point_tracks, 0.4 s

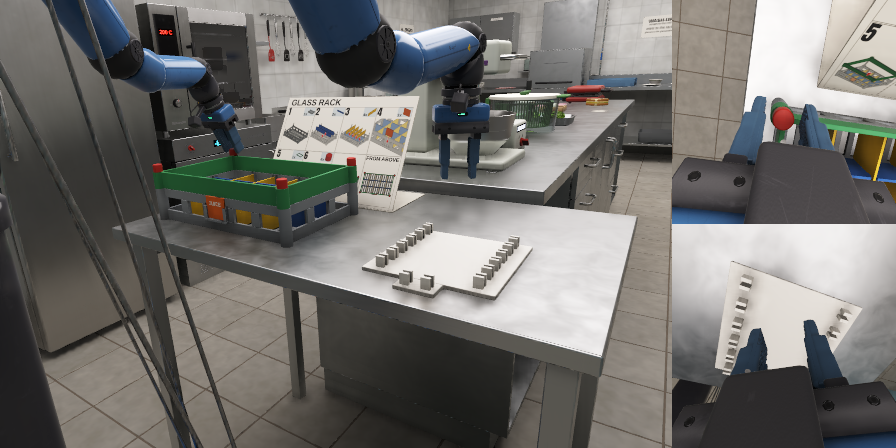R 230 -99 870, 4 95 30, 100 -2 -10, 40. L -293 -219 1310, 29 75 60, 81 14 -57, 36. Base. Camera 327, -5 -95 -31
0: (459.5, 104.9, 0.833)
1: (441.0, 170.9, 0.872)
2: (473.4, 170.1, 0.867)
10: (213.1, 107.9, 1.239)
11: (238.7, 146.4, 1.295)
12: (225.2, 145.5, 1.326)
base: (0.000, 0.000, 0.000)

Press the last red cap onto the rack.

0: (459.5, 105.0, 0.833)
1: (440.9, 171.1, 0.872)
2: (473.6, 170.2, 0.866)
10: (212.7, 107.6, 1.237)
11: (238.9, 146.2, 1.291)
12: (224.4, 145.3, 1.325)
